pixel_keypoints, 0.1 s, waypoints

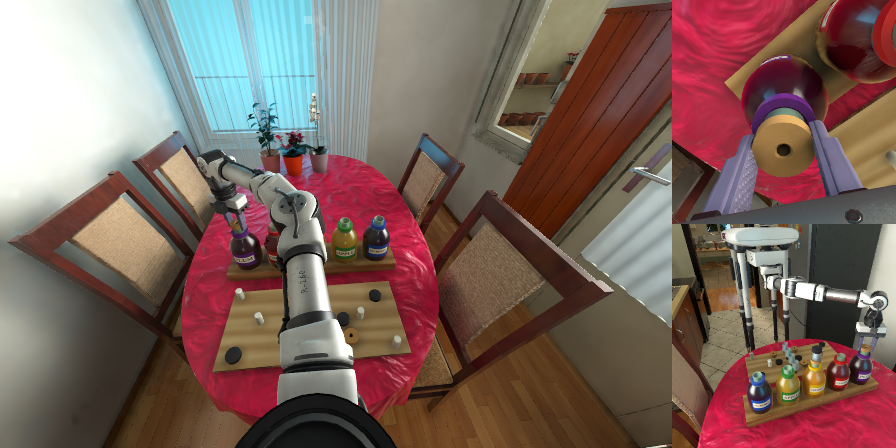R -338 2 766, -1 76 65, 94 23 -26, 42. Base. Head -11 40. Camera 1470, 0 -77 -64

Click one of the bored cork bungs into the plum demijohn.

R392464521398504515407509522 B500500500 E502500
